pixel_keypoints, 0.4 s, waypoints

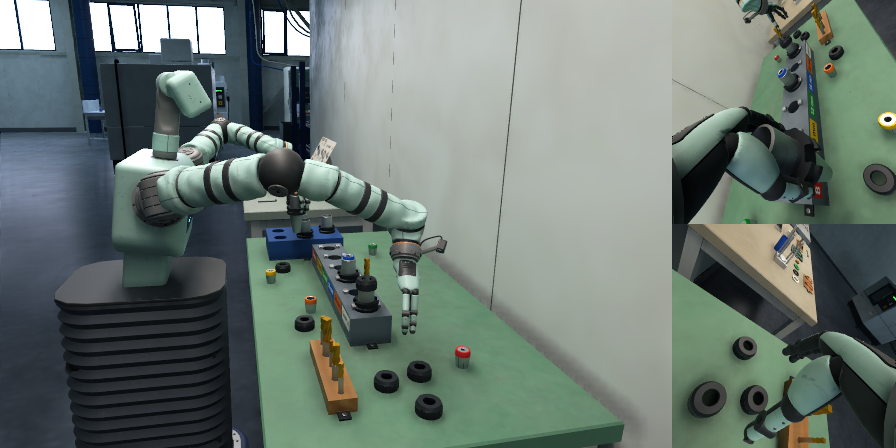R 147 188 967, -2 96 27, -14 26 -95, 81, tips 13 -11 103, 20 89 105, 5 89 105. L -130 -51 1574, -1 96 26, -70 -20 69, 55, tips 13 -5 105, 20 -73 106, 5 -72 105. Camera 576, 1 -97 -26

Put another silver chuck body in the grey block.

R592603426573672428603710429t500500500i500500500m500499500 L471418438466474437478478442t504456487i498522497m500522494
